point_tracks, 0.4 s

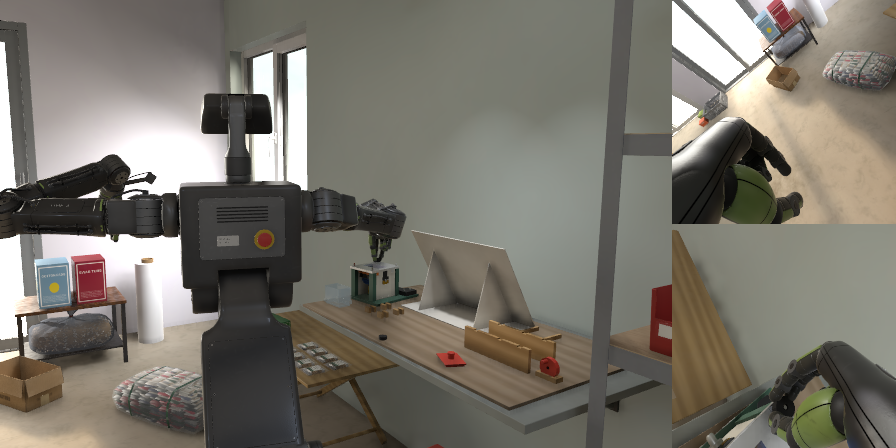R 151 128 2148, -2 99 14, 43 -12 89, 12, tips 14 35 123, 24 57 125, 5 67 124, -10 41 58, -21 41 53. L -636 35 1632, -1 99 14, 57 12 -82, 9, tips 15 -29 124, 15 -64 125, 7 -44 74, -10 -40 66, -22 -39 60. Base. Camera 571, 0 -99 -14
0: (375.9, 225.6, 2.131)
1: (373.4, 257.8, 2.134)
2: (376.5, 256.3, 2.162)
3: (0.014, 0.035, 0.123)
4: (0.024, 0.057, 0.125)
5: (0.005, 0.067, 0.124)
6: (-0.010, 0.041, 0.058)
7: (-0.021, 0.041, 0.053)
10: (111.0, 193.6, 1.615)
11: (114.3, 236.1, 1.620)
12: (111.8, 234.7, 1.644)
13: (0.015, -0.029, 0.124)
14: (0.015, -0.064, 0.125)
15: (0.007, -0.044, 0.074)
16: (-0.010, -0.040, 0.066)
17: (-0.022, -0.039, 0.060)
base: (0.000, 0.000, 0.000)

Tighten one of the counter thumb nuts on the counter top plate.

0: (376.3, 225.9, 2.131)
1: (374.1, 257.7, 2.140)
2: (376.9, 256.9, 2.156)
3: (0.019, 0.062, 0.111)
4: (0.021, 0.044, 0.119)
5: (0.005, 0.053, 0.118)
6: (-0.010, 0.042, 0.057)
7: (-0.021, 0.042, 0.051)
13: (0.015, -0.030, 0.124)
17: (-0.022, -0.040, 0.059)
base: (0.000, 0.000, -0.001)
